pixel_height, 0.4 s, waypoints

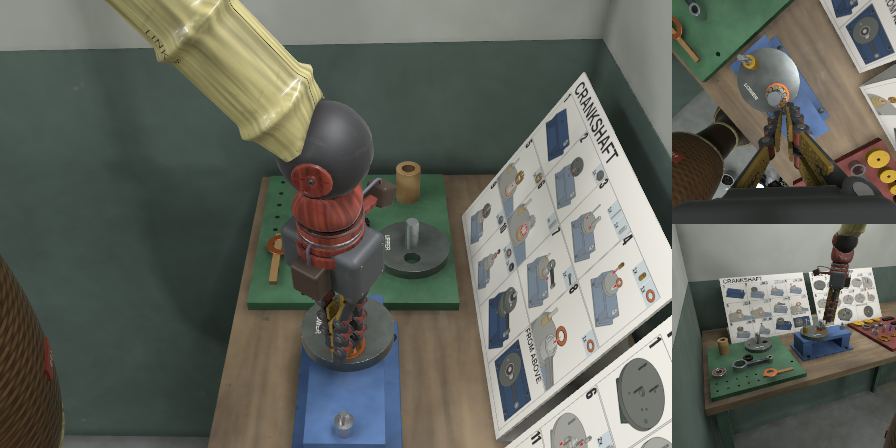R -20 603 521, 1 99 11, 81 6 -59, 5. Camera 743, -3 64 77, 100 4 0

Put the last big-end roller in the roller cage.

R340334135500501499495
